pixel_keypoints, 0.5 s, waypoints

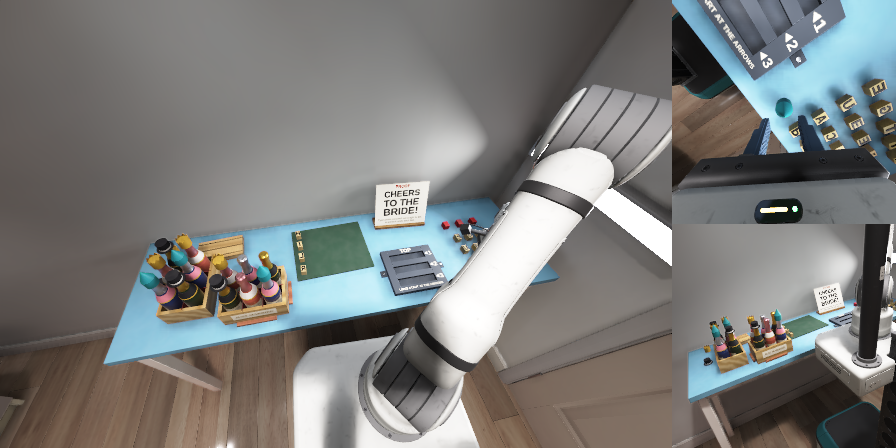R 450 133 785, 0 66 75, 29 -72 63, 40. Base. Head -8 49. Camera 765, 0 -66 -75

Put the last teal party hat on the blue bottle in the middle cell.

R645545567630586561629564558 B500500500
